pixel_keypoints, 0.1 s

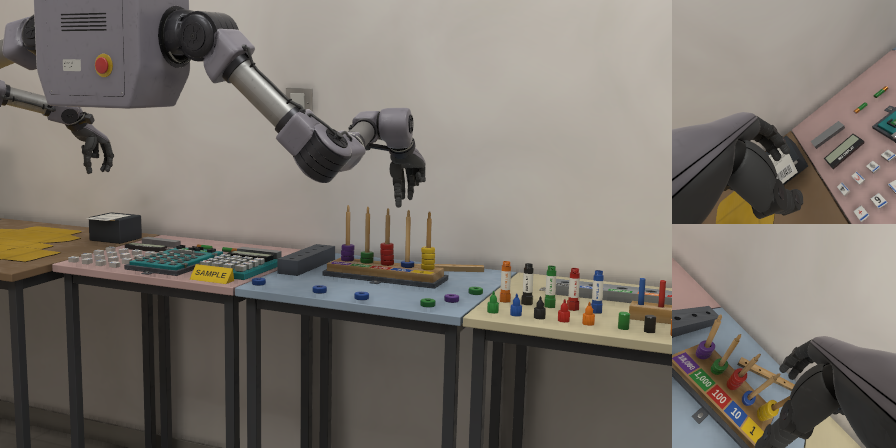R 165 -65 2208, 6 97 22, 27 -23 94, 82, tips 15 -8 124, 24 89 126, 5 89 126, -11 40 66, -27 38 59. L -686 -161 2572, -1 99 17, -47 14 -87, 48, tips 15 -15 124, 23 -78 125, 5 -78 125, -11 -40 66, -27 -38 59. Base. Camera 526, 1 -99 -17

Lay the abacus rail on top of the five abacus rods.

R563388500562466502569453499t500500500i500497500m500495500r500500500l500500500 L261353500255417502270414499t500500500m500500500r500500500l500500500 B500500500
